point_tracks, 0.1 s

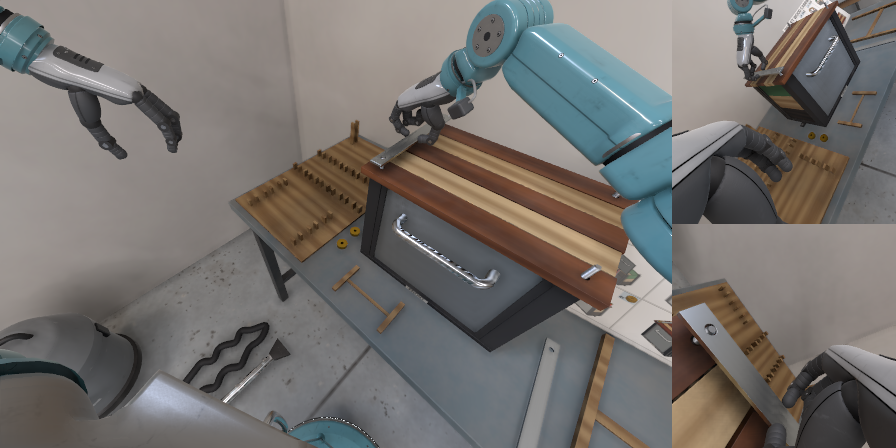R 160 -173 512, 18 53 83, -70 -52 48, 11, tips 18 29 107, 18 64 108, 6 45 63. L -307 -125 401, 0 66 75, -94 25 -22, 60, tips 15 -10 124, 24 -84 125, 7 -84 125. Base. Head 20 49. Camera 559, 0 -66 -75
0: (418.6, 80.4, 0.413)
1: (419.4, 141.5, 0.505)
2: (406.6, 136.2, 0.520)
3: (0.018, 0.029, 0.107)
4: (0.018, 0.064, 0.108)
5: (0.006, 0.045, 0.063)
10: (89.2, 59.5, 0.310)
11: (116.4, 150.0, 0.392)
12: (171.4, 140.9, 0.410)
13: (0.015, -0.010, 0.124)
14: (0.024, -0.084, 0.125)
15: (0.007, -0.084, 0.125)
base: (0.000, 0.000, 0.000)
head: (0.353, 0.850)

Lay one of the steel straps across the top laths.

0: (418.0, 83.0, 0.416)
1: (416.6, 142.3, 0.510)
2: (408.4, 138.9, 0.520)
3: (0.018, 0.039, 0.102)
4: (0.020, 0.054, 0.103)
10: (89.0, 59.7, 0.310)
11: (116.0, 150.2, 0.392)
12: (171.4, 141.0, 0.410)
13: (0.015, -0.009, 0.124)
14: (0.024, -0.085, 0.125)
head: (0.351, 0.851)
